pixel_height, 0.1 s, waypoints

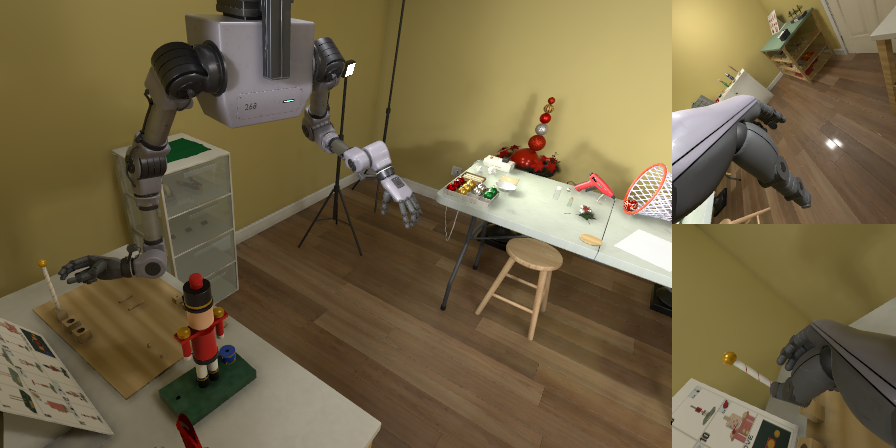R -699 766 896, -58 0 -82, -82 0 58, 26, tips 15 26 124, 22 68 125, 5 67 125, -11 40 66, -27 38 60. L 252 659 1167, 15 99 1, -64 9 76, 96, tips 15 12 123, 26 -105 124, 5 -106 125, -16 -106 122, -40 -102 103. Base. Camera 898, 4 51 86, 100 -7 0

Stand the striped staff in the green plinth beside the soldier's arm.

R065277134500500500499t500500500i500499500m500500500r500500500l500499500 L396217240 B500500500
